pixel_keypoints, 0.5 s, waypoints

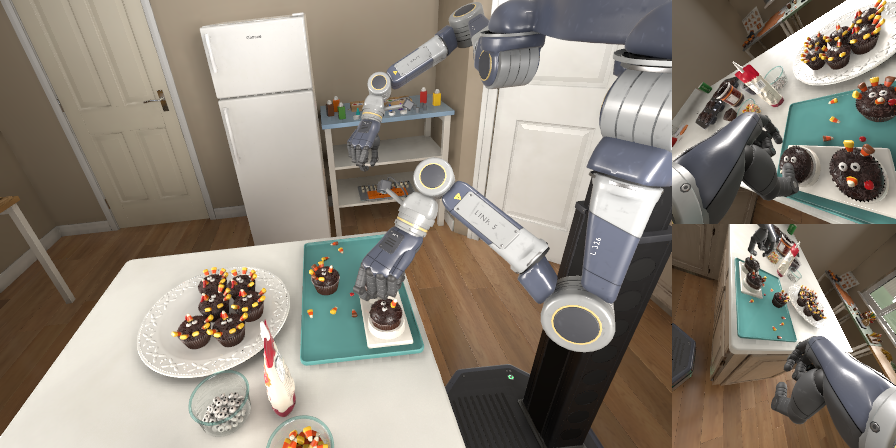R 97 -161 1076, 9 85 52, -53 48 -70, 9, tips 18 30 107, 18 64 108, 6 43 74, -10 41 66, -22 39 60. L 88 134 700, 8 86 51, 81 -35 47, 19, tips 17 -23 107, 17 -71 108, 6 -43 74, -10 -40 66, -22 -39 60. Base. Camera 575, -10 -85 -52

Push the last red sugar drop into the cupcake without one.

R530357500535413503528421497t500499500i500500501m500500500r500500500l500500500 L511475531527545536501564519t498518517i498482517m500500500r500500500l500500500 B500500500
